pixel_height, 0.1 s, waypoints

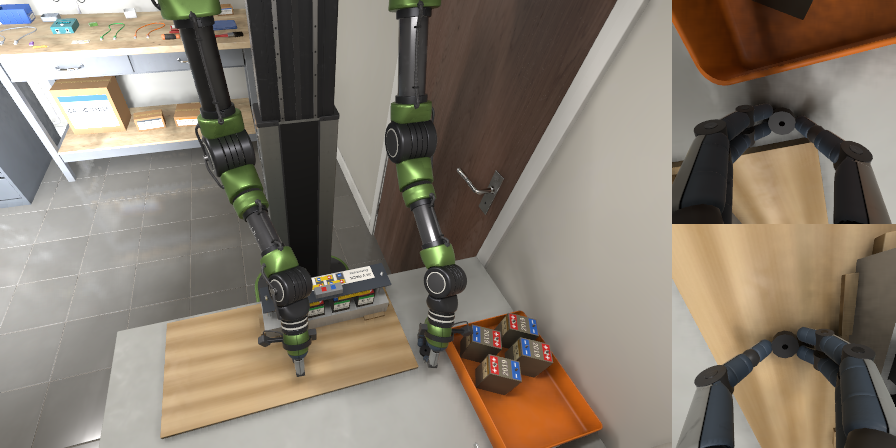R -58 872 349, 0 100 0, -20 0 98, 26, tips 0 -21 145, 12 23 146, -12 21 146. L 276 884 378, 0 100 0, -6 0 -100, 23, tips 0 20 144, 12 -20 145, -12 -21 146. Base. Camera 901, 3 73 68, 100 -4 0

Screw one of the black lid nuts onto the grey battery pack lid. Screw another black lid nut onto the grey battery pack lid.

R297354049500500500476t500539476i500465484m500467484 L427347038500502500479t500462476i500532485m500532485 B500500500
